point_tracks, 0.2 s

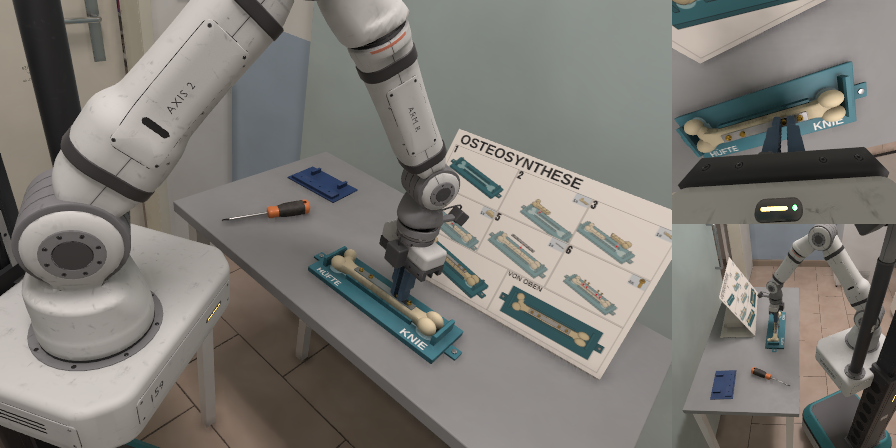R 115 119 827, -13 82 56, 54 53 -65, 8. Base. Camera 596, 12 -82 -56
0: (414.2, 235.7, 0.760)
1: (394.5, 285.0, 0.836)
2: (404.3, 294.6, 0.818)
base: (0.000, 0.000, 0.000)

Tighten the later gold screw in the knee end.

0: (413.6, 235.8, 0.760)
1: (397.9, 286.0, 0.835)
2: (399.9, 293.7, 0.819)
base: (0.000, 0.000, -0.001)
